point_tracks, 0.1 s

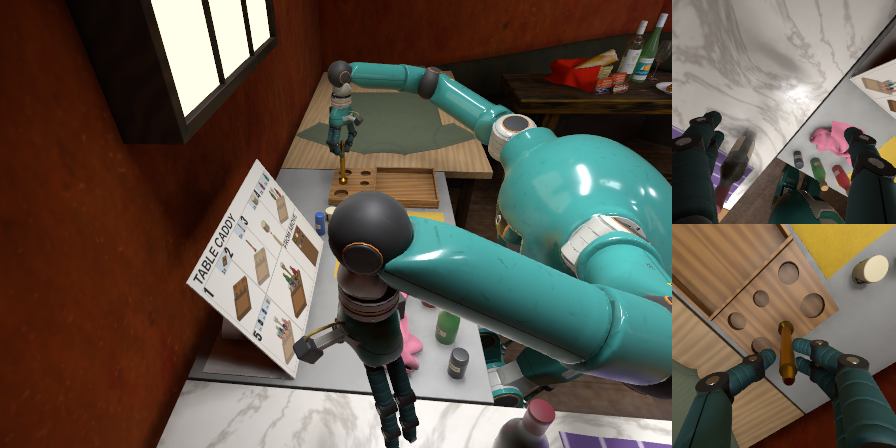R 22 -237 1237, 4 79 61, -69 46 -56, 17, tips 0 -17 145, 12 17 147, -12 17 147. L 39 192 478, 4 79 62, -44 -54 72, 126, tips 0 75 145, 12 -74 147, -12 -74 147. Base. Camera 711, -4 -79 -61
0: (340.6, 112.6, 1.164)
1: (345.9, 146.9, 1.247)
2: (338.0, 151.0, 1.226)
3: (0.000, -0.017, 0.145)
4: (0.012, 0.017, 0.147)
5: (-0.012, 0.017, 0.147)
10: (367.4, 316.5, 0.404)
11: (339.7, 334.3, 0.530)
12: (399.7, 433.4, 0.425)
13: (0.000, 0.075, 0.145)
14: (0.012, -0.074, 0.147)
15: (-0.012, -0.074, 0.147)
base: (0.000, 0.000, 0.000)

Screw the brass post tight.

0: (340.6, 112.6, 1.164)
1: (344.9, 147.4, 1.244)
2: (339.0, 150.5, 1.229)
3: (0.000, -0.014, 0.146)
4: (0.012, 0.012, 0.147)
5: (-0.012, 0.012, 0.147)
10: (367.3, 316.5, 0.404)
11: (339.7, 334.3, 0.530)
12: (399.7, 433.4, 0.426)
